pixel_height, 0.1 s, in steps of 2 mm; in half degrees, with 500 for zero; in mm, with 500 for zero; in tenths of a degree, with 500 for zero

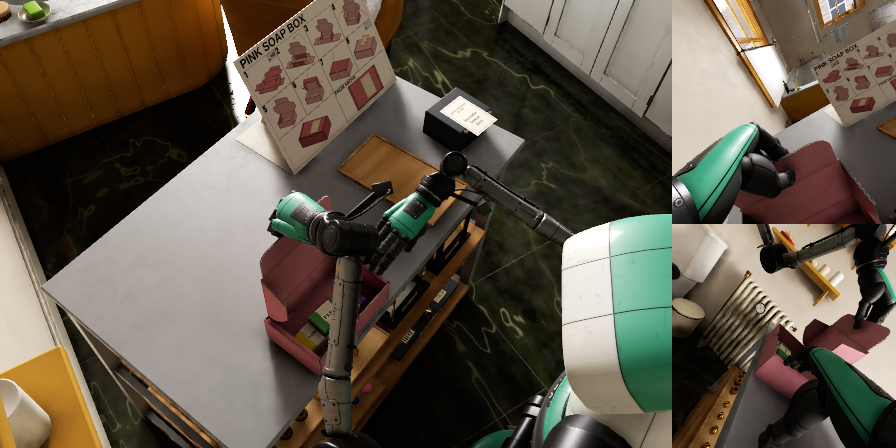R 108 1106 728, -34 91 -23, -59 -40 -70, 96, tips 15 -12 123, 21 102 125, 4 107 125, -13 107 122, -28 105 102. L -69 923 678, -8 94 33, 75 27 -61, 7, tips 15 -35 125, 21 -55 126, 4 -59 125, -13 -59 121, -28 -60 109. Base. Camera 1904, -1 81 59, 100 1 0

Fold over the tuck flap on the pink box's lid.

R393261392504500495490t500500500i501488503m501483502r501500500l500499500 L301223490500500500493t500495500i500504499m500505500r500505500l500505500 B500500500
